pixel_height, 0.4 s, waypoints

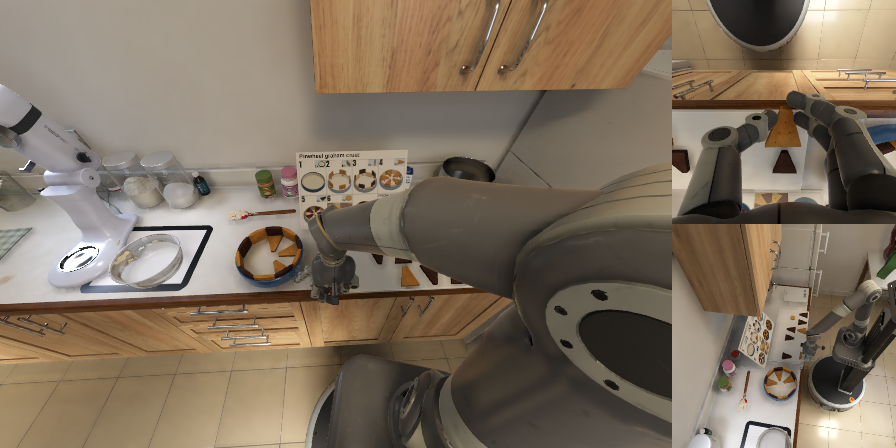R -6 623 314, 0 100 3, -100 0 0, 20, tips 0 -21 175, 30 12 175, 0 23 179, -30 111 168. Base. Head 11 47. Camera 694, 0 73 68, 100 0 0

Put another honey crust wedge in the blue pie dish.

R333287076500499500485t500509497i500500500m500485496r500505497 B500500500 E500500
